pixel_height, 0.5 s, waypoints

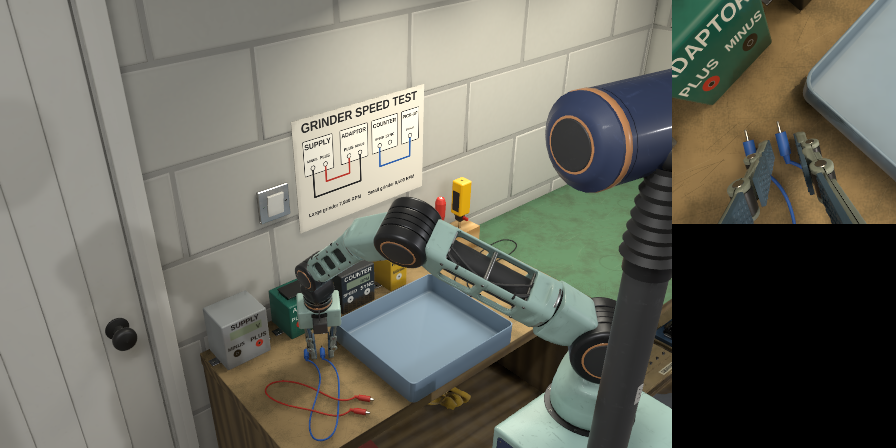R -79 1020 1209, -1 97 25, 100 -1 7, 28. Base. Camera 1045, -2 49 87, 100 5 0

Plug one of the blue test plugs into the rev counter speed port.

R321348025500500500472 B500500500
